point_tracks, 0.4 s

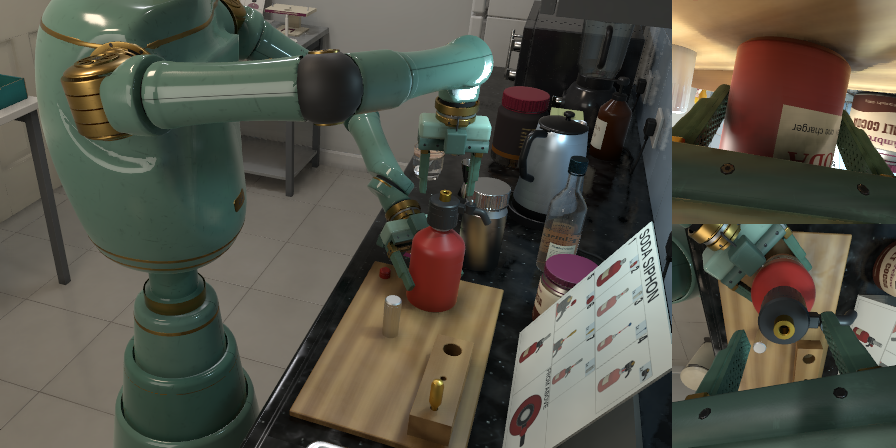R 187 -64 1112, -3 86 50, 100 6 -5, 68. L 179 97 1208, 34 83 -45, 91 -18 37, 92. Base. Camera 740, 4 -87 -50
0: (454.3, 118.1, 1.052)
1: (419.6, 183.6, 1.114)
2: (471.9, 186.7, 1.110)
10: (407.0, 222.1, 1.262)
11: (458.2, 269.9, 1.228)
12: (405.7, 282.5, 1.187)
base: (0.000, 0.000, 0.000)

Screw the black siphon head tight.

0: (453.1, 124.1, 1.056)
1: (429.3, 198.9, 1.089)
2: (459.3, 182.2, 1.145)
10: (406.8, 221.6, 1.261)
11: (455.8, 269.8, 1.226)
12: (408.1, 281.2, 1.188)
